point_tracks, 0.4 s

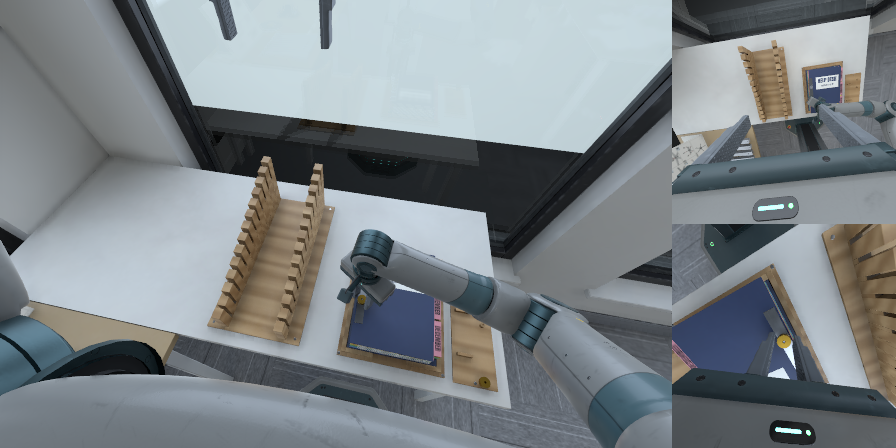R 71 202 761, 0 57 82, -68 -60 42, 33. L -81 -263 385, 0 58 82, 98 16 -12, 128. Base. Head 12 54. Camera 819, 0 -58 -82
0: (365.0, 279.7, 0.663)
1: (368.5, 305.0, 0.750)
2: (354.3, 291.0, 0.772)
10: (255.0, -103.2, 0.287)
11: (328.3, 35.2, 0.376)
12: (224.7, 26.2, 0.394)
base: (0.000, 0.000, 0.000)
head: (0.202, 0.951)

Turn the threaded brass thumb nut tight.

0: (365.2, 278.9, 0.663)
1: (370.9, 296.6, 0.763)
2: (351.4, 299.0, 0.759)
10: (254.5, -103.3, 0.287)
11: (328.0, 35.4, 0.376)
12: (224.2, 26.2, 0.393)
